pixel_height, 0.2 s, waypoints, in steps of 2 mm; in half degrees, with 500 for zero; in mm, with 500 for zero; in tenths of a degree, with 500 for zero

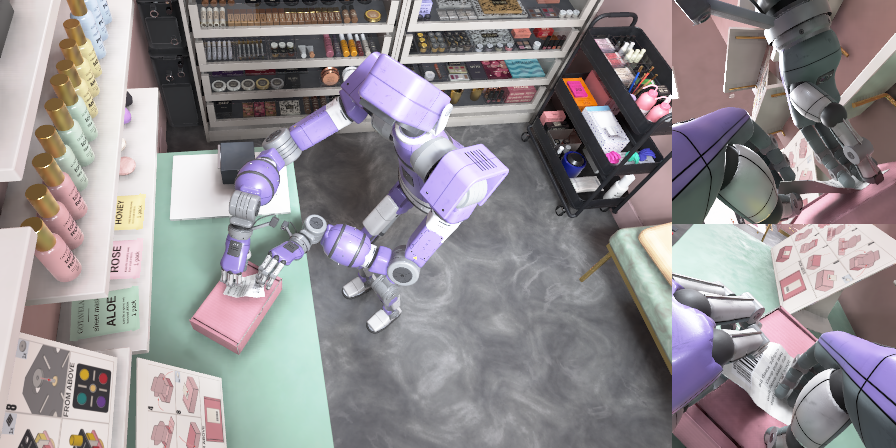R -161 1274 628, 0 100 -1, -27 -1 -96, 29, tips 14 24 124, 21 69 125, 4 68 125, -12 70 122. L -100 1253 602, -50 47 -73, 26 88 39, 13, tips 17 -32 123, 21 -58 124, 4 -62 125, -12 -57 122. Base. Camera 2180, 7 84 54, 100 -8 0

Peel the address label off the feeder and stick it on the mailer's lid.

R240275449500501500502t501500500i500501500m500503501 L261280463500500500498t498499500i500499501m500502499r500500500 B500500501
